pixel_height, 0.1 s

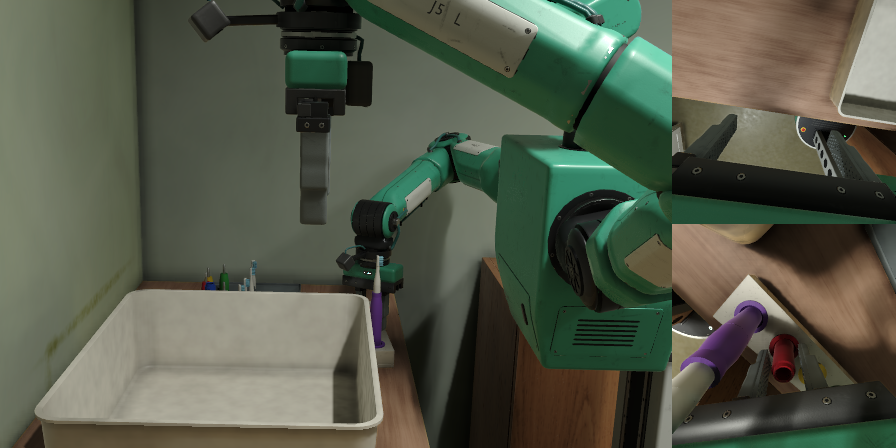R 84 546 1492, 1 100 0, -88 1 47, 35. L -14 132 674, 0 100 0, 1 0 100, 110. Base. Camera 606, 1 23 97, 100 -2 0

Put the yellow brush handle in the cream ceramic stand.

R371317067500500500500 L315193474500500500500 B500500500
